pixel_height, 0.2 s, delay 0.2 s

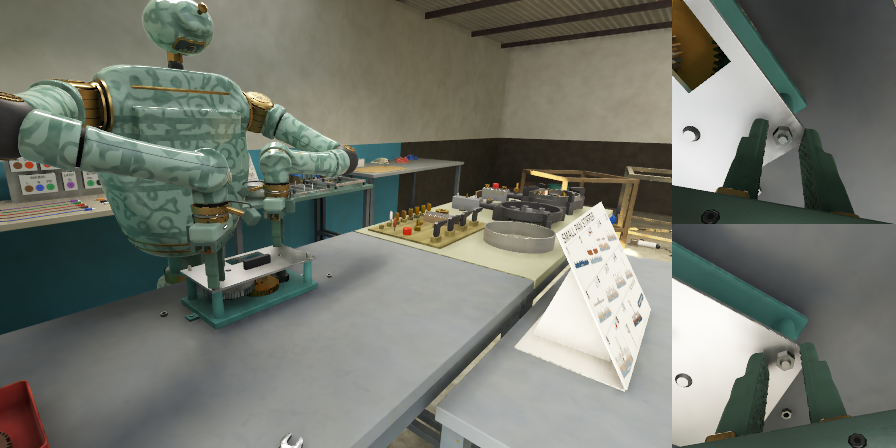R -234 300 680, 0 100 -1, -2 -1 -100, 25. L -150 301 935, 0 100 0, 3 0 100, 25. Base. Camera 399, 0 26 96, 100 -1 0

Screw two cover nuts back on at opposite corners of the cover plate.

R216278098500390500500 L277239098500390500500 B500500500
